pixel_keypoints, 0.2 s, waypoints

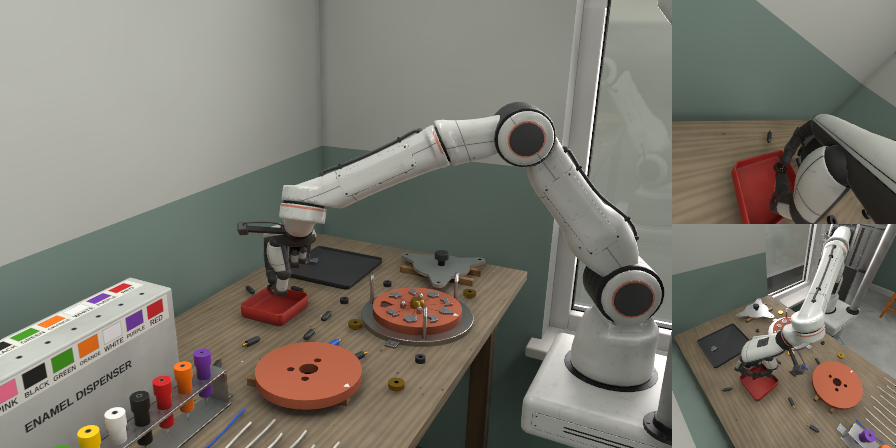R -132 143 1415, -8 91 40, -23 -41 88, 7, tips 24 47 155, 28 86 157, 9 64 89, -14 61 79, -32 60 72. Base. Camera 648, -1 -94 -33

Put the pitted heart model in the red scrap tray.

R442530502440605504439599500t504522489i501480488m500500501r500500500l500500500 B500500500
